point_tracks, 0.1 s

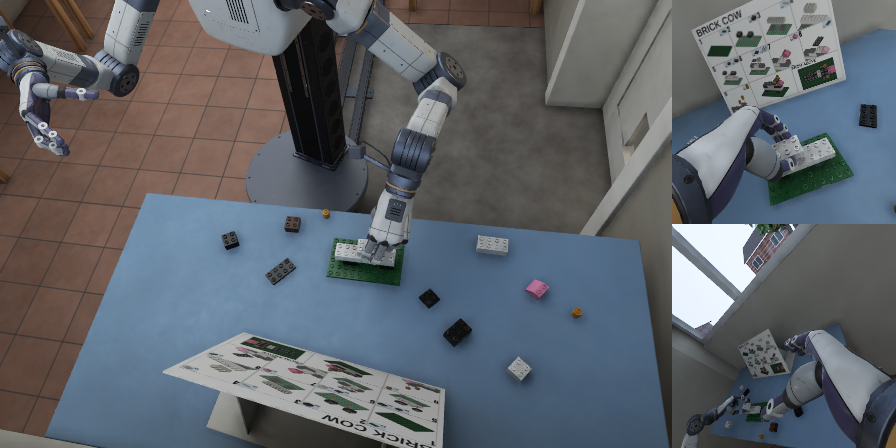R -485 -197 937, 95 31 -6, -31 85 -43, 96, tips 15 -12 123, 21 106 124, 4 106 125, -13 107 122, -28 104 102. L 69 46 1035, -24 53 81, 14 -81 57, 26, tips 15 -26 124, 23 -67 125, 5 -67 125, -10 -43 56, -22 -42 51. Base. Camera 1002, -9 -50 -86
0: (16.4, 98.1, 0.944)
1: (91.1, 94.3, 0.962)
2: (58.1, 141.5, 0.912)
3: (0.015, -0.012, 0.123)
4: (0.021, 0.106, 0.124)
5: (0.004, 0.106, 0.125)
6: (-0.013, 0.107, 0.122)
7: (-0.028, 0.104, 0.102)
10: (387.4, 213.5, 0.937)
11: (369.7, 236.2, 1.048)
12: (367.3, 254.7, 1.022)
13: (0.015, -0.026, 0.124)
14: (0.023, -0.067, 0.125)
15: (0.005, -0.067, 0.125)
16: (-0.010, -0.043, 0.056)
17: (-0.022, -0.042, 0.051)
base: (0.000, 0.000, 0.000)

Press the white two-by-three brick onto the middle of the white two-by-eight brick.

0: (16.4, 98.3, 0.944)
1: (91.1, 94.5, 0.962)
2: (58.1, 141.8, 0.912)
10: (387.7, 214.1, 0.943)
11: (369.3, 239.0, 1.050)
12: (367.5, 251.5, 1.032)
13: (0.017, -0.054, 0.114)
14: (0.022, -0.053, 0.121)
15: (0.006, -0.054, 0.120)
16: (-0.010, -0.044, 0.055)
